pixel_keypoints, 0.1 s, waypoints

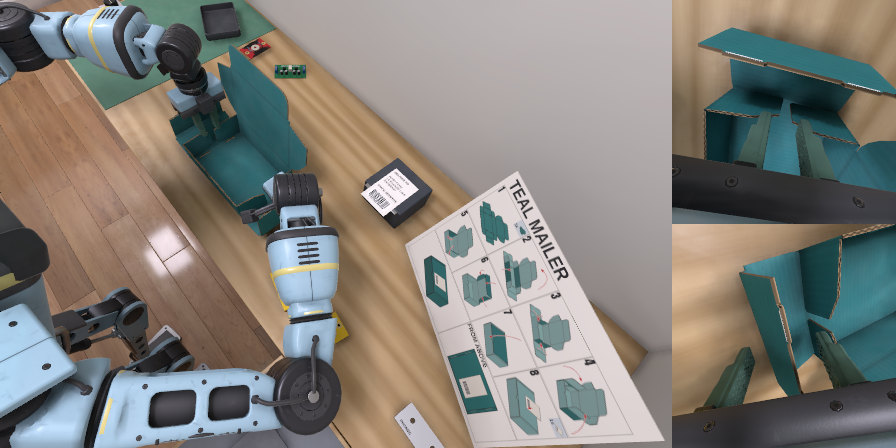R -118 -38 805, -24 7 97, -59 -80 -9, 66. L -315 -242 880, -3 50 86, 74 -57 36, 28. Base. Camera 769, 5 -44 -89

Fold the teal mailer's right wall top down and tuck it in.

R452468521458498519435454517 L360296511385348511365364508 B500500500
